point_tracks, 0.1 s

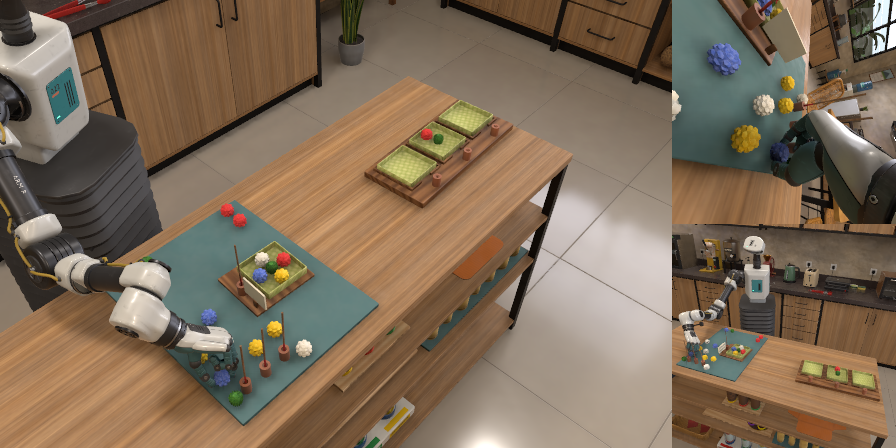R -220 292 1218, 21 90 38, 87 -35 34, 14, tips 15 26 124, 16 67 125, 6 44 72, -10 40 64, -21 39 57. Base. Camera 1095, 0 -71 -71
0: (202.2, 322.0, 1.173)
1: (211.9, 378.5, 1.213)
2: (228.7, 370.9, 1.224)
3: (0.015, 0.026, 0.124)
4: (0.016, 0.067, 0.125)
5: (0.006, 0.044, 0.072)
6: (-0.010, 0.040, 0.064)
7: (-0.021, 0.039, 0.057)
base: (0.000, 0.000, 0.000)

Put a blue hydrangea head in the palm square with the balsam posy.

0: (201.7, 320.1, 1.170)
1: (215.0, 375.2, 1.212)
2: (224.7, 370.8, 1.219)
3: (0.016, 0.033, 0.123)
4: (0.016, 0.060, 0.124)
5: (0.006, 0.044, 0.069)
6: (-0.010, 0.040, 0.060)
7: (-0.020, 0.039, 0.055)
